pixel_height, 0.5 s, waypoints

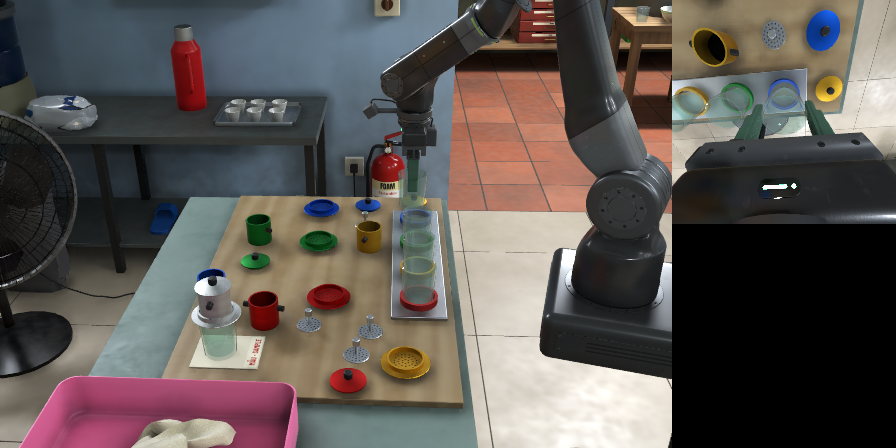R 141 631 1377, 0 100 0, 7 0 100, 59. Base. Camera 748, -1 47 88, 100 2 0

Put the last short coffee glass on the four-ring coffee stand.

R416182108500500499490 B500500500
